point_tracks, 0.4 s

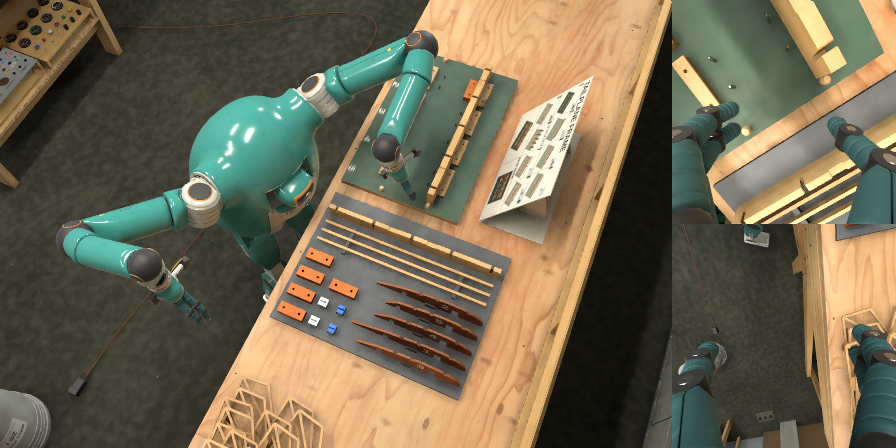R -386 197 1549, 10 46 88, 83 45 -33, 126, tips 0 -75 146, 12 74 147, -12 74 147. L 194 -118 1810, 28 32 91, 48 77 -42, 87, tips 0 52 145, 12 -51 147, -12 -51 147. Base. Camera 1681, -6 -45 -89
0: (162.7, 284.1, 1.444)
1: (157.9, 288.1, 1.574)
2: (202.0, 316.9, 1.525)
3: (0.000, -0.075, 0.146)
4: (0.012, 0.074, 0.147)
5: (-0.012, 0.074, 0.147)
10: (393.8, 165.7, 1.702)
11: (411.5, 196.2, 1.788)
12: (392.3, 168.9, 1.833)
13: (0.000, 0.052, 0.145)
14: (0.012, -0.051, 0.147)
15: (-0.012, -0.051, 0.147)
base: (0.000, 0.000, 0.000)

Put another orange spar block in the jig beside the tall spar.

0: (162.6, 284.2, 1.444)
1: (157.8, 288.1, 1.574)
2: (201.9, 316.9, 1.525)
10: (367.9, 189.9, 1.671)
11: (389.1, 216.3, 1.762)
12: (363.5, 192.0, 1.802)
13: (0.000, 0.053, 0.145)
15: (-0.012, -0.052, 0.147)
